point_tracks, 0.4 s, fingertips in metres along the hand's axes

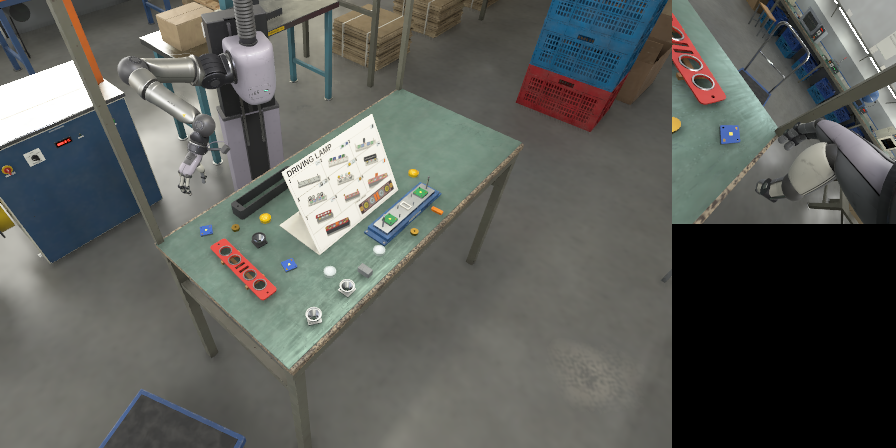R -458 -124 1435, -1 68 74, -58 60 -56, 53, tips 12 7 104, 20 72 105, 5 72 105, -8 33 55. Base. Camera 1915, 1 -68 -74
0: (186.2, 156.1, 1.347)
1: (203.3, 179.0, 1.455)
2: (186.5, 191.3, 1.415)
3 thumb: (0.012, 0.007, 0.104)
4 index: (0.020, 0.072, 0.105)
5 middle: (0.005, 0.072, 0.105)
6 ring: (-0.008, 0.033, 0.055)
base: (0.000, 0.000, 0.000)

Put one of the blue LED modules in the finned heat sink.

0: (187.9, 160.9, 1.337)
1: (206.6, 185.0, 1.442)
2: (186.1, 194.6, 1.410)
3 thumb: (0.013, 0.006, 0.104)
